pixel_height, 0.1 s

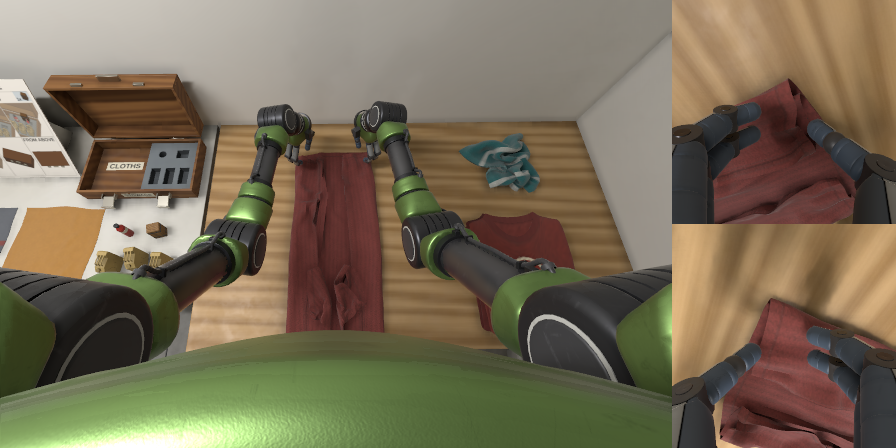R 90 828 587, 0 100 0, 54 0 -84, 40, tips 0 -29 146, 12 28 146, -12 28 147. L -109 828 577, 0 100 0, 53 0 85, 40, tips 0 29 145, 12 -28 146, -12 -28 147. Base. Head 0 68. Camera 886, 0 93 37, 100 0 0

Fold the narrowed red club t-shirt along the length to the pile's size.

R362152049498500499501t500499500i500500500m500500500 L302154049499500500501t500500500i500499500m500500500 E500499
